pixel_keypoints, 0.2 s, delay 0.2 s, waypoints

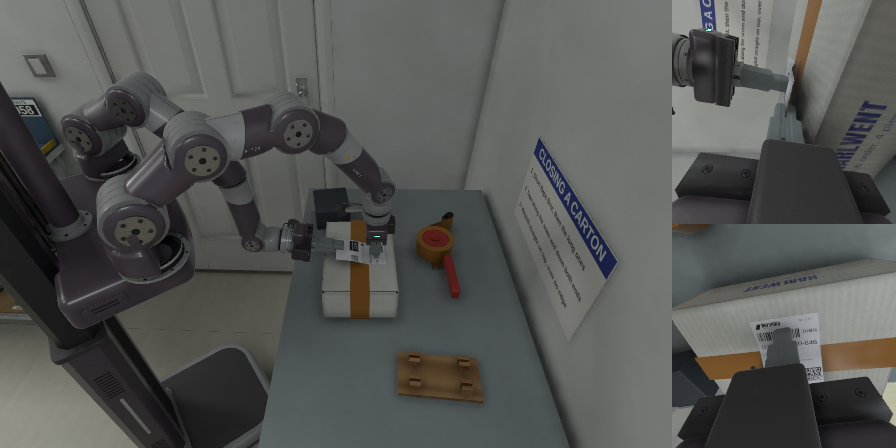R 102 68 1055, 3 69 72, -3 72 -69, 0. L 8 59 1061, 99 11 5, -12 74 66, 0. Base. Camera 868, -4 -75 -66

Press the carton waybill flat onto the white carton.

R539493505537536504537545505 L457523499502538503503525495 B500500500
